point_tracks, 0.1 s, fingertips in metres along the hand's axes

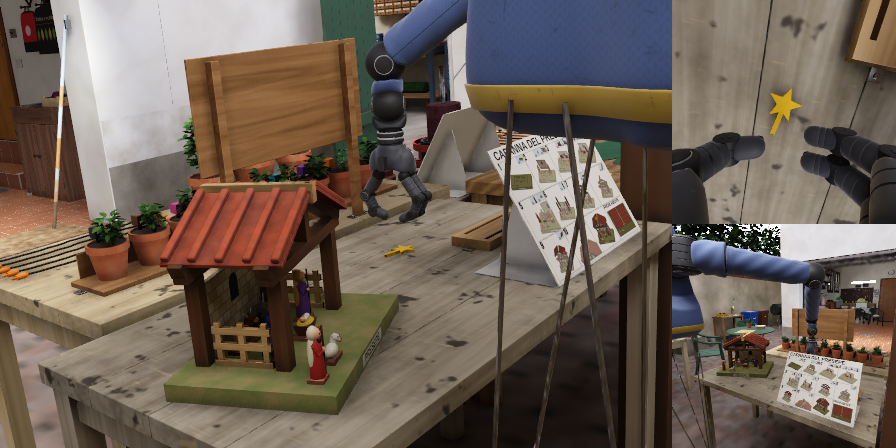R 138 -11 1759, 8 97 24, 83 7 -56, 38, tips 0 -31 159, 15 29 160, -15 29 160. Base. Camera 554, -9 -96 -26
0: (391.4, 167.2, 1.729)
1: (383.9, 217.5, 1.775)
2: (405.6, 219.2, 1.743)
3 thumb: (0.000, -0.031, 0.159)
4 index: (0.015, 0.029, 0.160)
5 middle: (-0.015, 0.029, 0.160)
base: (0.000, 0.000, 0.000)

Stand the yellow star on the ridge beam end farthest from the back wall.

0: (395.9, 173.7, 1.748)
1: (388.3, 222.9, 1.795)
2: (409.7, 225.0, 1.763)
3 thumb: (0.000, -0.031, 0.158)
